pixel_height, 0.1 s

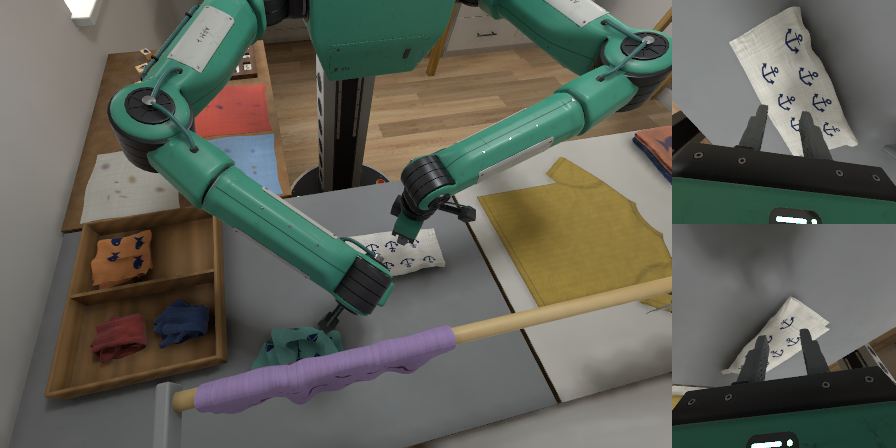R 72 631 255, 10 90 41, -88 -12 46, 38. L 180 619 363, 6 99 11, -47 13 -87, 38. Base. Camera 719, 2 85 52, 100 -3 0

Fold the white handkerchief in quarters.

R360276087498487496500 L398229099491514494500
